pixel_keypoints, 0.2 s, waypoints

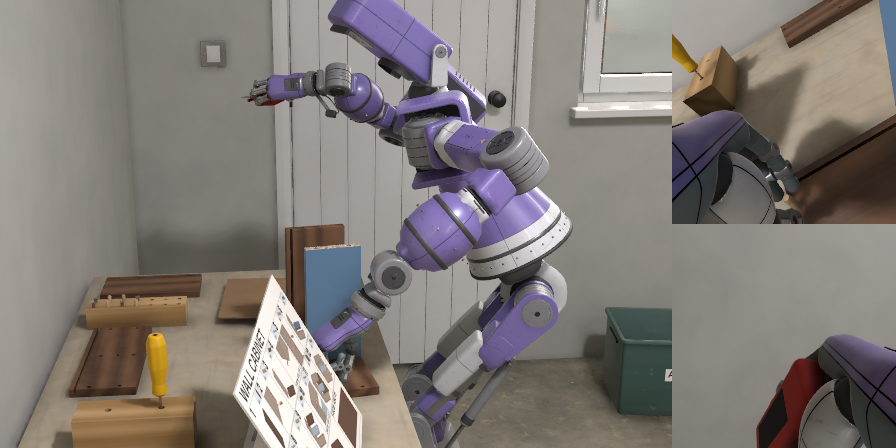R -187 -331 2442, -54 10 84, -84 0 -54, 33, tips 1 21 122, 24 66 125, 7 74 126, -14 66 121. L -3 275 1654, 3 94 35, 96 -12 24, 15, tips 15 -32 124, 24 -61 125, 6 -62 125, -10 -40 66. Base. Camera 791, -1 -96 -29

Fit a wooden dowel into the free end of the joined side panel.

R451298500436314498423312502t513550477i496473488m498480493r503492498 L495628500508716500486721499t500500500i500500500m500500500r500500500 B500500500
